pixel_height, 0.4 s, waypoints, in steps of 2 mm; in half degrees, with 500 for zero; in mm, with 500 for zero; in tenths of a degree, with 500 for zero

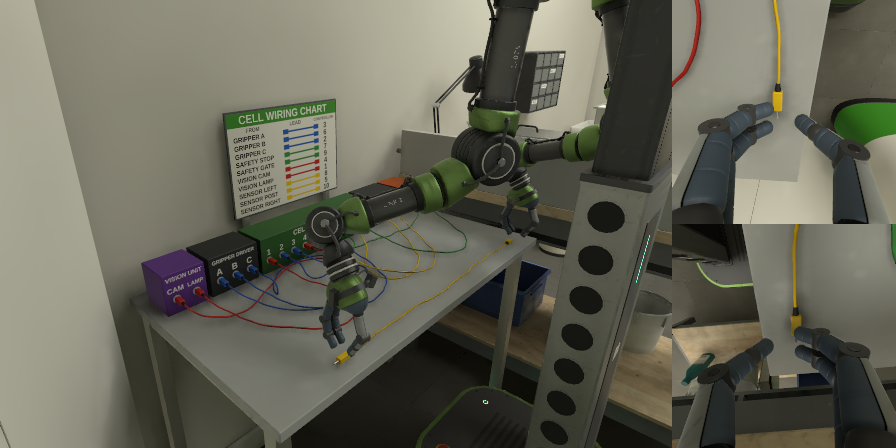R 562 549 1268, 1 100 5, -73 -3 68, 22, tips 0 -20 145, 12 19 147, -12 19 146. L 7 546 712, -6 100 -2, 68 3 -73, 23, tips 0 21 146, 12 -20 147, -12 -19 147. Base. Camera 1397, -1 38 93, 100 2 0

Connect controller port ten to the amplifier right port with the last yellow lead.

R512229423499500498499t500500500i500500500m500500500 L337342423499500498500t500500500i500500500m500500500 B503501500
